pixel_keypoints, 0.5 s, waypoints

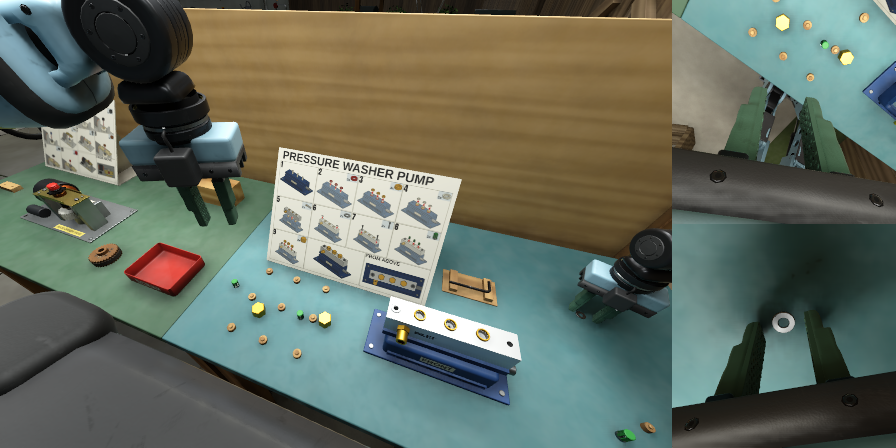R 561 195 563, -1 73 68, 76 45 -47, 33. L -167 -13 354, 0 73 68, 100 -6 6, 28. Base. Camera 546, 0 -73 -68

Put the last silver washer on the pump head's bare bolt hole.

R786586513737626501752637522 L346361500 B500500500
